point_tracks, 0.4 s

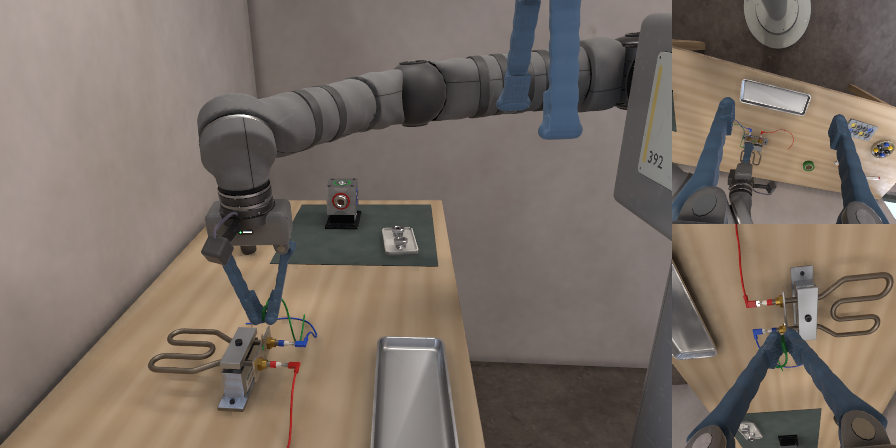R -98 120 706, 6 87 48, -100 2 8, 3. L 192 -110 500, 5 92 38, -3 38 -92, 124. Camera 1322, -5 -93 -38
0: (251.1, 235.0, 0.648)
1: (271.5, 310.7, 0.705)
2: (254.6, 310.9, 0.706)
10: (546.5, -27.1, 0.455)
11: (560.8, 125.2, 0.434)
12: (512.0, 98.4, 0.567)

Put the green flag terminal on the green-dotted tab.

0: (249.4, 238.1, 0.646)
1: (268.8, 313.8, 0.703)
2: (254.5, 313.4, 0.706)
10: (546.6, -27.0, 0.455)
11: (560.9, 125.4, 0.434)
12: (512.1, 98.4, 0.567)
